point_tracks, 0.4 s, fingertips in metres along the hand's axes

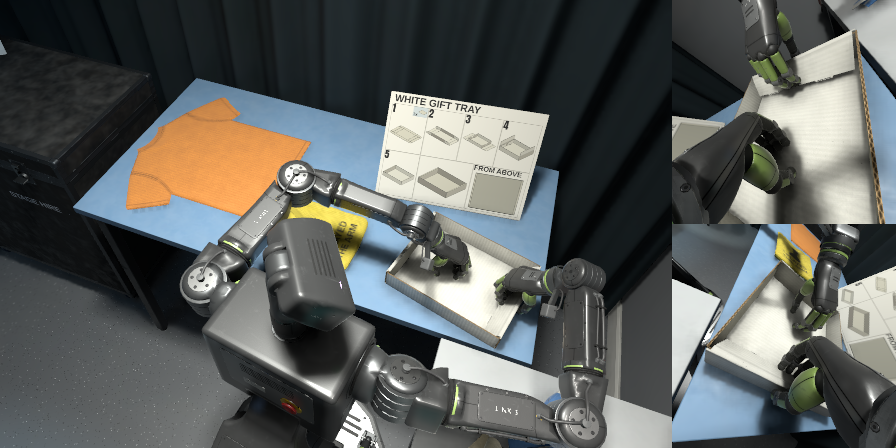R 427 196 1208, 4 66 75, -75 -48 45, 32, tips 14 24 124, 21 69 125, 4 72 125, -13 69 122, -27 70 109. L 288 129 1285, -1 62 78, -100 -2 1, 32, tips 12 -22 123, 21 -69 125, 4 -70 125, -12 -72 121, -28 -74 110. Base. Camera 1892, 1 -63 -78
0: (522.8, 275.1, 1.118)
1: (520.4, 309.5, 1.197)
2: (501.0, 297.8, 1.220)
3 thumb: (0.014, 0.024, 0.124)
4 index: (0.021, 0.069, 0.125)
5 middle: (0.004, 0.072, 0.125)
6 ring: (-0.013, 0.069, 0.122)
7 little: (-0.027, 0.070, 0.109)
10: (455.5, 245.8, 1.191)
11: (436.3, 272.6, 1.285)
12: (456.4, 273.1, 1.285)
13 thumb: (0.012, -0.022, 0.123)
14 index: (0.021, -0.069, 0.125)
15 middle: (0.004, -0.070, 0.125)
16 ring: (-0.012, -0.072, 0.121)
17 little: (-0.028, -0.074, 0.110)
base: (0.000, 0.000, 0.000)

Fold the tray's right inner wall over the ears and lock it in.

0: (518.4, 276.3, 1.130)
1: (516.7, 310.4, 1.206)
2: (504.7, 303.8, 1.223)
3 thumb: (0.015, 0.032, 0.122)
4 index: (0.021, 0.066, 0.124)
5 middle: (0.004, 0.069, 0.124)
6 ring: (-0.012, 0.068, 0.122)
7 little: (-0.027, 0.067, 0.109)
10: (454.4, 249.1, 1.201)
11: (438.0, 275.6, 1.295)
12: (452.4, 275.9, 1.295)
13 thumb: (0.016, -0.029, 0.123)
14 index: (0.021, -0.067, 0.124)
15 middle: (0.004, -0.069, 0.125)
